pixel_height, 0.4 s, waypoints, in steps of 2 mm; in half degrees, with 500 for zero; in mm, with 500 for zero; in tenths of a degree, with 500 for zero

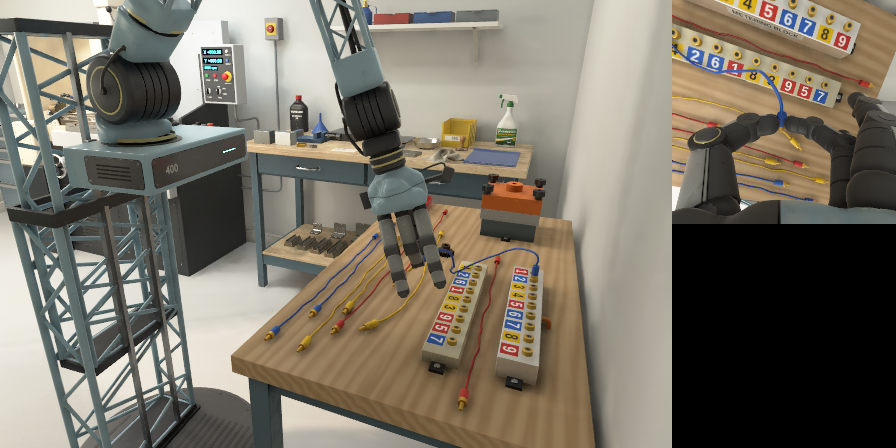R 151 346 744, 33 94 -13, -17 -8 -98, 5, tips 0 -18 158, 30 92 177, 0 10 161, -30 92 178. Base. Camera 1350, 0 35 94, 100 0 0

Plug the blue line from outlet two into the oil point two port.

R422258502499506493495t500508495i500502499m500488493r500501499 B500500500
